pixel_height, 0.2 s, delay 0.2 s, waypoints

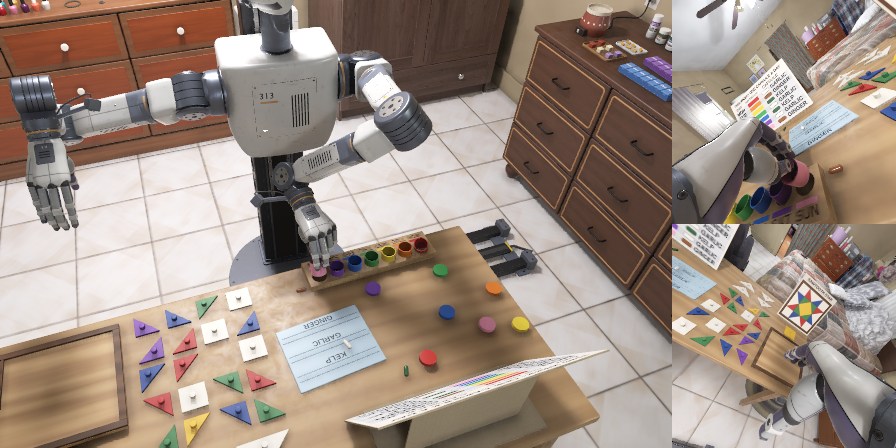R -531 747 798, 0 100 0, 27 0 -96, 96, tips 15 -12 123, 21 106 124, 4 106 125, -13 107 122, -28 104 102. L -28 951 817, 23 87 -44, -38 49 78, 0, tips 15 -42 124, 24 -52 125, 6 -53 125, -10 -41 57, -22 -41 52. Base. Camera 1025, 1 71 71, 100 -1 0

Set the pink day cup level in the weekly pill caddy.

R072203278500500500500 L320265072523505511500t502487495i498507497m499506497r501501500l500499499 B500500500
